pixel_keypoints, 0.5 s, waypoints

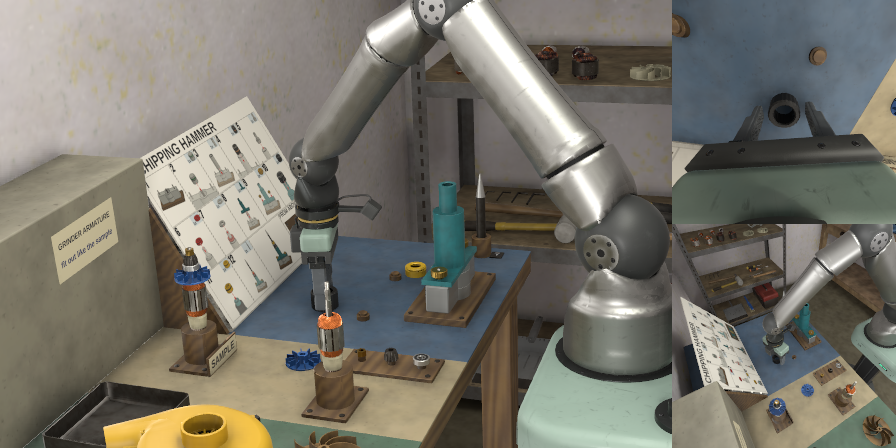R -19 111 1802, 7 94 35, -10 35 -93, 60. Camera 757, -7 -93 -35

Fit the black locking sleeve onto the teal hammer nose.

R482498500489595490485609511
